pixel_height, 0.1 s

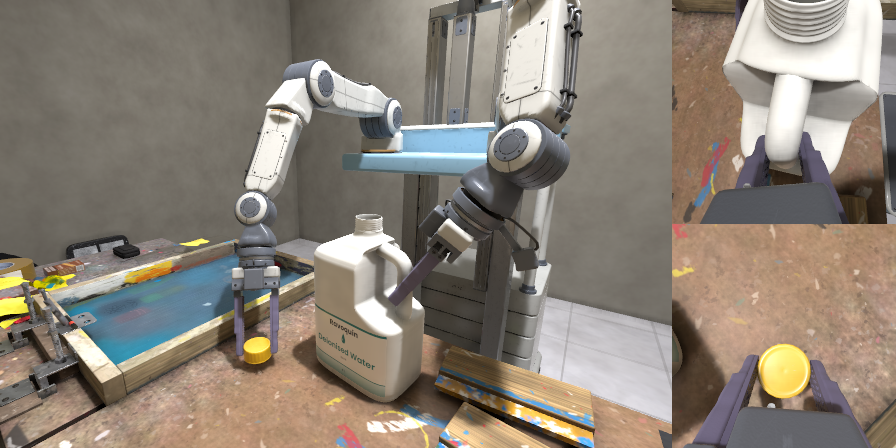R -142 346 492, 4 91 -42, -99 0 -10, 46. L 94 217 439, -51 82 26, 46 0 89, 24. Camera 381, 0 25 97, 100 1 0

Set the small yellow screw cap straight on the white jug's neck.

R258319088500500500494 L400290164500500500498
